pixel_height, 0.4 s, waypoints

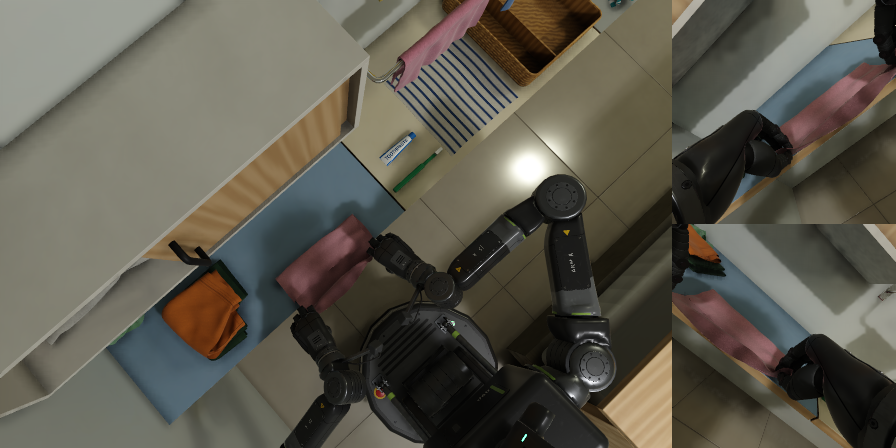R 106 1124 62, -23 95 20, -74 -31 60, 0, tips 15 48 121, 21 59 126, 3 54 124, -12 50 122, -28 52 110. L -57 1124 -92, -18 95 25, 55 30 -78, 0, tips 15 -43 123, 21 -55 125, 4 -53 124, -12 -49 122, -27 -52 110. Base. Camera 1179, 0 99 12, 100 0 0

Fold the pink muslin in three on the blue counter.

R379256064495500494500t504520490i498480492m501495498r500501500l500500500 L315319065494500497500t501491497i500508497m500501500r500500500l500500500 B500500500
